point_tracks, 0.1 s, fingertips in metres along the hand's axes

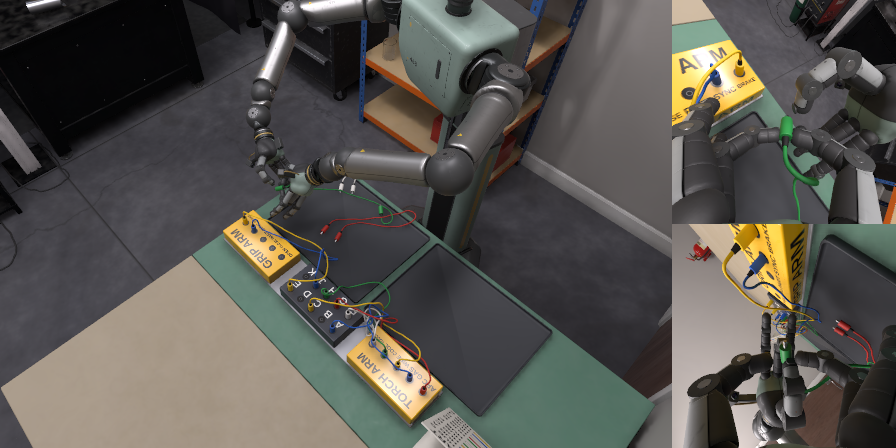R -173 -113 1488, 28 92 -27, 57 7 82, 22, tips 0 -21 129, 23 102 129, 0 19 131, -23 103 129. L -162 -102 1486, -67 21 72, 0 -96 28, 8, tips 0 15 129, 23 -78 144, 0 -10 131, -23 -77 145. Base. Camera 1271, -1 -59 -81
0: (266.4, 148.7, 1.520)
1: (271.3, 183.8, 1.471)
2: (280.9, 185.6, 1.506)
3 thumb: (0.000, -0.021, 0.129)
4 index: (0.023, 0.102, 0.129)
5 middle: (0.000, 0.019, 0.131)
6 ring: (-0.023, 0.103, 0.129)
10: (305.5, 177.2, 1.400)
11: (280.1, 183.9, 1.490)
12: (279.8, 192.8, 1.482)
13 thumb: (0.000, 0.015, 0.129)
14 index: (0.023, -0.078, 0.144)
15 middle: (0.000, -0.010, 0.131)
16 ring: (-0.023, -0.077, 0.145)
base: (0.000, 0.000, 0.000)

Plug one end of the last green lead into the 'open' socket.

0: (262.2, 141.1, 1.531)
1: (267.1, 175.7, 1.482)
2: (276.6, 177.6, 1.516)
4 index: (0.023, 0.103, 0.129)
10: (308.7, 176.5, 1.393)
11: (283.1, 184.8, 1.482)
12: (283.0, 191.3, 1.476)
13 thumb: (0.000, -0.003, 0.117)
15 middle: (0.000, 0.018, 0.108)
